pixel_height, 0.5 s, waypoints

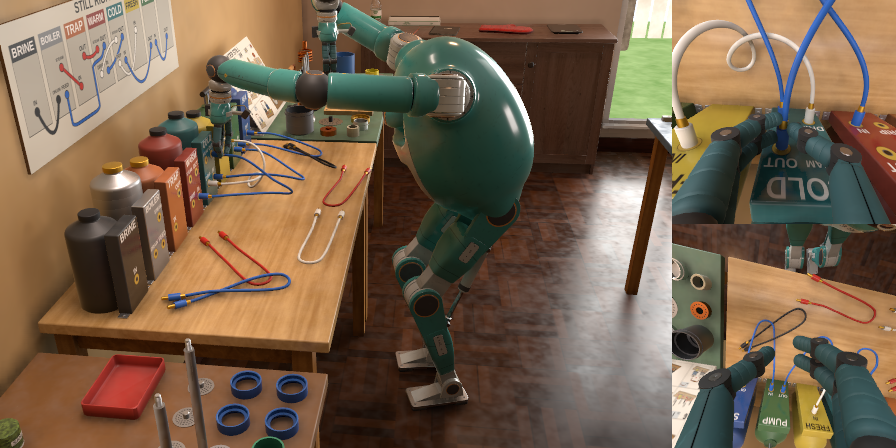R -33 521 2047, 0 100 -1, 12 -1 -99, 20, tips 0 -19 146, 12 18 147, -12 18 147. L -336 682 1805, -8 100 1, -13 0 -99, 6, tips 0 12 145, 12 -10 147, -12 -14 147. Base. Camera 821, -1 45 89, 100 2 0

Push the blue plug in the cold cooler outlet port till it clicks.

R327070300500500500499t500500500i500500500m500501500 L220150139500500500507t500507500i500492500m500496500 B500500500
